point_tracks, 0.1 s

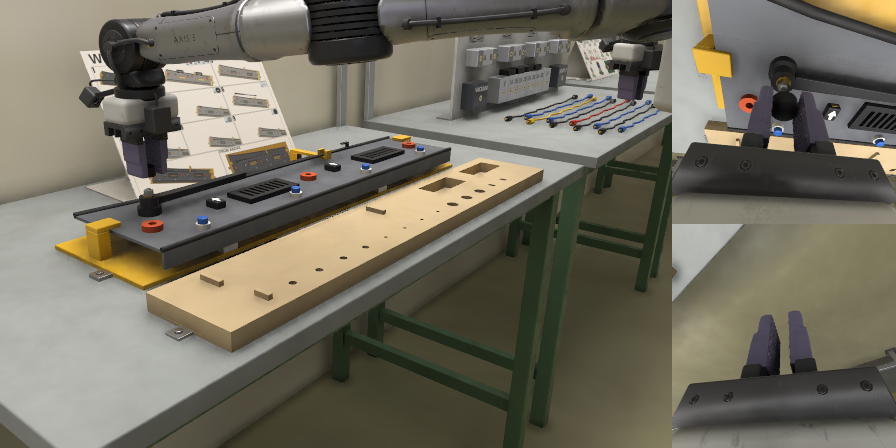R 632 -280 1351, -2 94 34, 89 -14 42, 13. L -281 -86 936, -1 94 34, 62 -26 74, 23. Base. Camera 344, 2 -94 -34
0: (639.6, 34.4, 1.309)
1: (624.1, 93.0, 1.344)
2: (634.8, 92.2, 1.358)
10: (138.3, 83.2, 0.894)
11: (158.0, 162.3, 0.952)
12: (133.4, 168.0, 0.920)
base: (0.000, 0.000, 0.000)

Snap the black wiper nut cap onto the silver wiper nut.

0: (639.7, 34.6, 1.309)
1: (624.2, 93.2, 1.343)
2: (634.9, 92.4, 1.357)
10: (138.1, 83.2, 0.896)
11: (150.9, 163.8, 0.944)
12: (139.6, 166.4, 0.929)
